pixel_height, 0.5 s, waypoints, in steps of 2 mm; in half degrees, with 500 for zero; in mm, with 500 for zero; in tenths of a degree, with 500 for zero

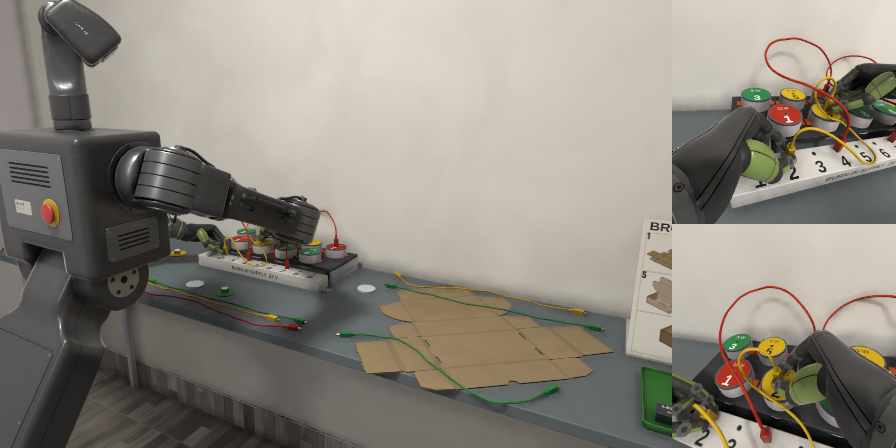R -228 444 1489, -54 72 45, 53 -13 84, 0, tips 17 38 124, 16 58 125, 7 45 63, -10 43 56, -22 42 51. L -356 486 1488, 70 67 -23, -45 16 -88, 0, tips 18 -38 123, 16 -58 125, 7 -45 63, -10 -43 56, -22 -42 51. Base. Camera 1339, 0 26 97, 100 0 0

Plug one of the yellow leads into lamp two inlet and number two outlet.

R263237446491508505501t501525489i505474488m500500500r500500500l501500500 L223250425490493505500t500477490i505526488m500500500r500500500l500500500 B500500500
